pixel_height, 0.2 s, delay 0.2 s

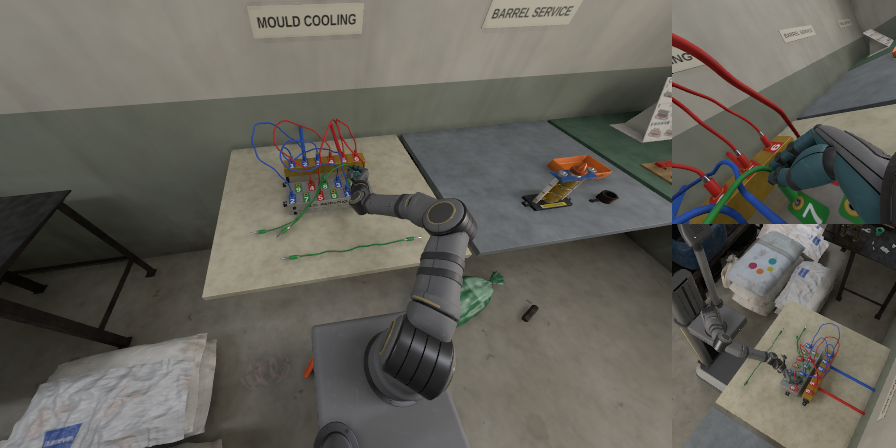R 61 562 727, -57 21 80, 81 0 58, 0, tips 13 32 105, 20 44 106, 6 46 105. Base. Head -9 52. Camera 677, 0 78 62, 100 0 0

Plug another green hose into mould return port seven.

R350174088500500500501t506542473i494479489m497482489 B500500500
